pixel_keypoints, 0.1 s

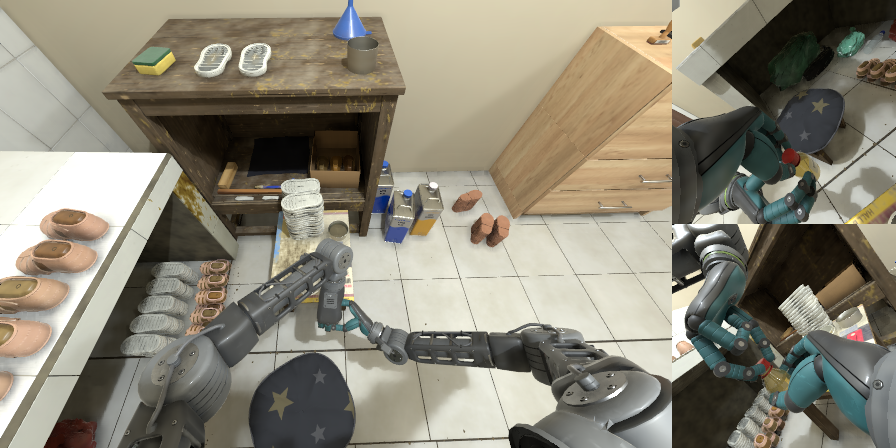R -24 291 737, -98 17 9, -12 -90 41, 32, tips 17 23 125, 20 70 126, 4 69 125, -12 66 121. L -25 269 696, 3 53 85, 10 -84 53, 16, tips 16 -30 125, 23 -66 125, 6 -57 124, -10 -43 56. Base. Camera 1176, 0 -53 -85

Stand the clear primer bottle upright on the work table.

R529629500492646504491627496t502535488i500480494m500490496r500498500 L488619501491623504489646498t500504500i500495500m500492501r500500502 B500500500
